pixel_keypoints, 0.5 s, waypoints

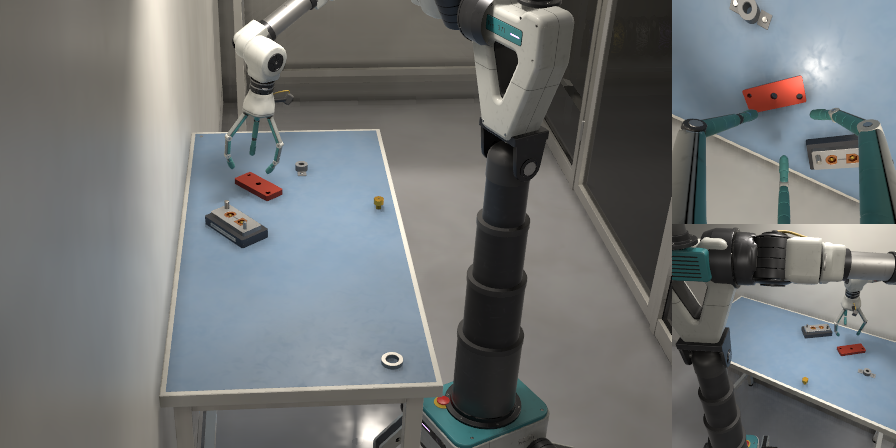R -214 -157 2487, -17 83 54, 1 55 -84, 90, tips 0 -51 199, 44 26 199, -44 26 200. Base. Camera 2113, 1 -85 -52

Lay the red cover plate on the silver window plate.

R418357520431406517403431520t500500500i500500500m500500500 B500500500
